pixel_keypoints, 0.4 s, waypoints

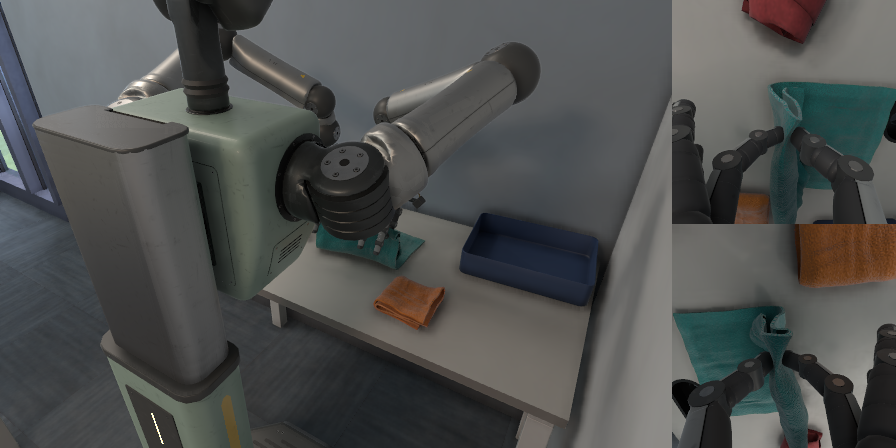R 130 21 1133, 1 85 52, -58 43 -69, 4, tips 0 -17 144, 23 89 140, 0 4 147, -23 88 140. L -23 -30 1216, 2 86 52, 58 -43 69, 2, tips 0 14 145, 23 -86 142, 0 -5 146, -23 -87 141. Base. Camera 726, -1 -85 -52

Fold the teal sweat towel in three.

R568438560567496554563500560t500515494i500496502m500477485r500495503 L508416557510471552507474557t500483493i500503501m500523486r500504502 B500500500
